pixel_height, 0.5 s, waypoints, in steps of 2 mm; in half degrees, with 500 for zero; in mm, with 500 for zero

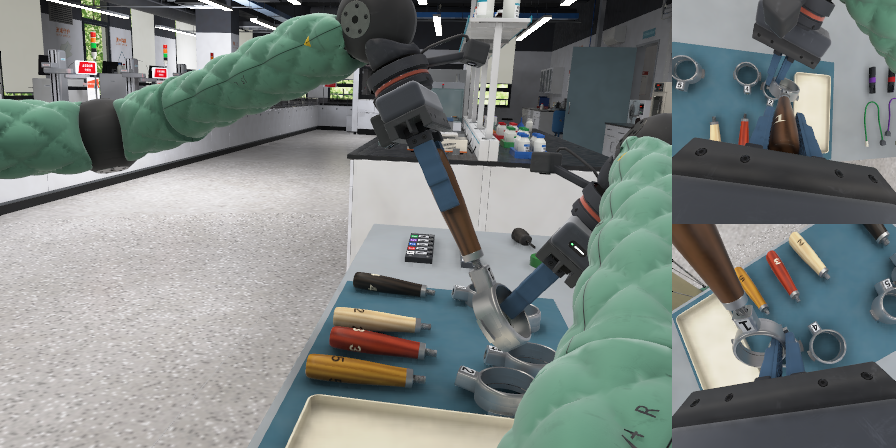R 205 222 602, -51 81 31, 50 -1 86, 7. L 126 109 615, 40 88 -26, -36 -11 -93, 29. Camera 1218, 1 22 97, 100 -3 0

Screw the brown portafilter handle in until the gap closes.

R515301498500500501494 L448197554472439518517
